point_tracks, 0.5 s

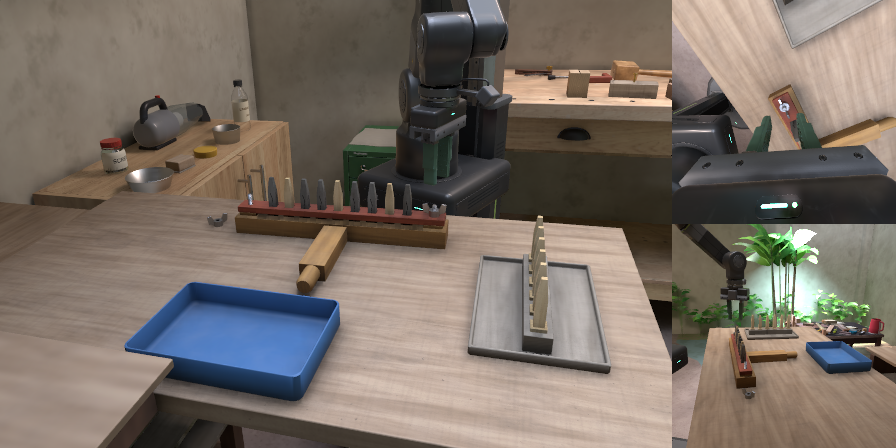R 174 -87 987, 4 91 42, -60 35 -71, 36. Base. Camera 469, -4 -91 -41
0: (438.4, 103.2, 0.937)
1: (443.4, 168.0, 1.007)
2: (428.0, 177.3, 0.967)
base: (0.000, 0.000, 0.000)

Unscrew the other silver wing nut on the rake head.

0: (437.0, 128.0, 0.954)
1: (442.2, 189.9, 1.024)
2: (427.1, 200.1, 0.984)
